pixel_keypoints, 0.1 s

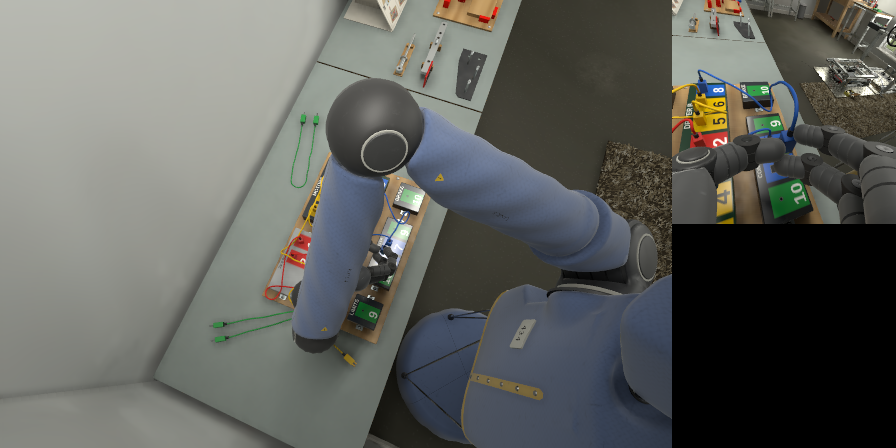R 115 67 1023, 65 -33 69, 71 57 -40, 0, tips 0 -10 158, 15 19 165, -15 1 157. Base. Camera 2005, -5 -32 -95

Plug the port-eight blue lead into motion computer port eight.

R514568514540535512546542512t500508495i500484491m500498499 B500500500
